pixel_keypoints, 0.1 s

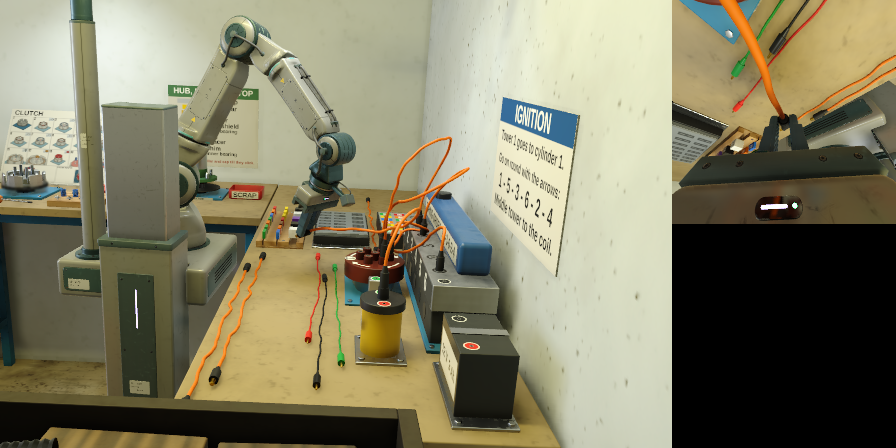R -75 14 1493, -34 81 49, -66 17 -74, 14. Base. Camera 512, 4 -97 -26

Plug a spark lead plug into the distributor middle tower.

R487430495477497485472500491 B500500500
